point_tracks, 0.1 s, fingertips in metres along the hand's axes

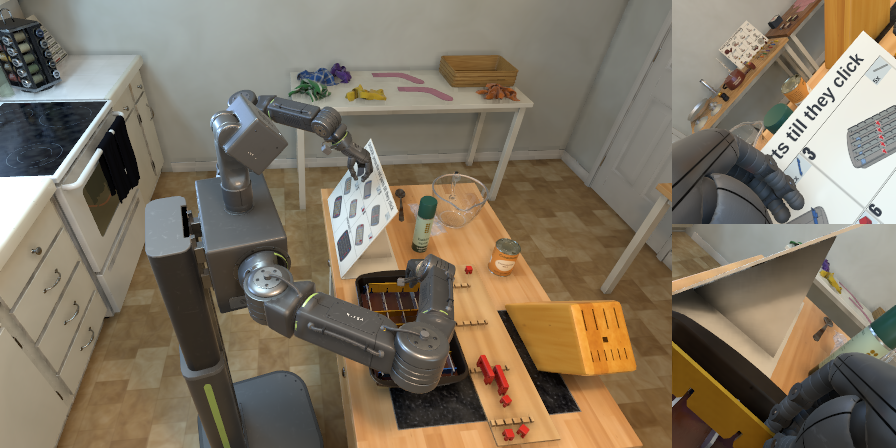R 213 168 1183, -4 70 71, -6 -71 70, 0, tips 13 36 104, 20 45 105, 5 45 105, -8 35 47, -18 35 43. L 73 -144 1297, 3 77 63, -99 -4 11, 9, tips 13 -29 104, 20 -50 106, 5 -50 105, -8 -33 55, -18 -33 50. Base. Camera 1894, 3 -77 -64
0: (417.8, 255.1, 1.098)
1: (411.0, 285.5, 1.176)
2: (409.7, 279.7, 1.190)
3 thumb: (0.013, 0.036, 0.104)
4 index: (0.020, 0.045, 0.105)
5 middle: (0.005, 0.045, 0.105)
6 ring: (-0.008, 0.035, 0.047)
7 little: (-0.018, 0.035, 0.043)
10: (358.7, 141.7, 1.222)
11: (354.0, 176.3, 1.299)
12: (363.3, 176.6, 1.296)
13 thumb: (0.013, -0.029, 0.104)
14 index: (0.020, -0.050, 0.106)
15 middle: (0.005, -0.050, 0.105)
16 ring: (-0.008, -0.033, 0.055)
17 little: (-0.018, -0.033, 0.050)
base: (0.000, 0.000, 0.000)

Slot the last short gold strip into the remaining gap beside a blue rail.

0: (415.4, 258.4, 1.106)
1: (408.4, 288.4, 1.185)
2: (407.0, 282.7, 1.199)
3 thumb: (0.019, 0.074, 0.078)
4 index: (0.015, 0.023, 0.093)
5 middle: (0.003, 0.025, 0.091)
6 ring: (-0.009, 0.035, 0.047)
10: (358.8, 141.8, 1.221)
11: (354.0, 176.4, 1.299)
12: (363.4, 176.7, 1.296)
13 thumb: (0.013, -0.028, 0.104)
16 ring: (-0.008, -0.034, 0.055)
17 little: (-0.018, -0.033, 0.049)
